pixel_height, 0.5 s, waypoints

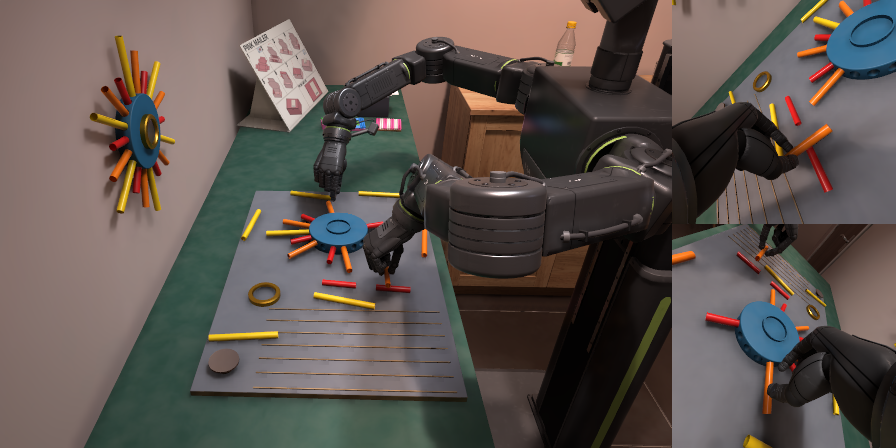R 0 566 995, 0 100 0, -27 0 -96, 10, tips 13 23 105, 13 56 106, 6 36 61, -8 33 54, -18 34 49. L 92 565 711, 16 99 0, 99 -16 3, 0, tips 13 -29 104, 14 -46 105, 6 -37 56, -8 -35 50, -18 -35 45. Base. Camera 635, 0 55 84, 100 0 0

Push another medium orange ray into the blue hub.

R379182052500481499501t500500500i500500500m499501501r500501502l501500501 L392238058503389493501t501495499i501505498m500500500r500500500l500500500 B500500500
